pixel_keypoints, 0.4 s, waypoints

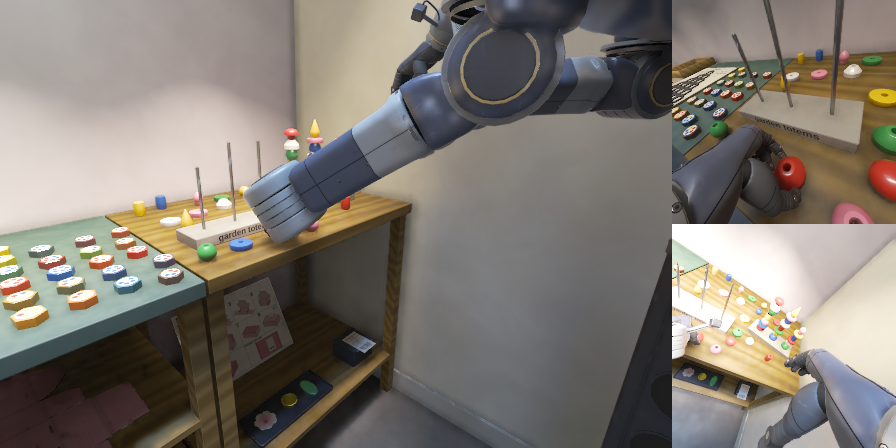R 178 -288 845, -1 95 32, -58 -27 77, 96, tips 15 -12 123, 21 106 124, 4 106 125, -13 107 122, -28 104 102. L -143 20 908, -5 75 65, 99 -2 10, 29, tips 15 -15 124, 15 -74 125, 6 -44 70, -10 -40 62, -21 -40 56. Base. Camera 1172, 1 -95 -32

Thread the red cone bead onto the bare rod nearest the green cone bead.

R576239500591321500555321500 L439420480448480481435480482t501481497i503517496m500500496r500499496l500500497
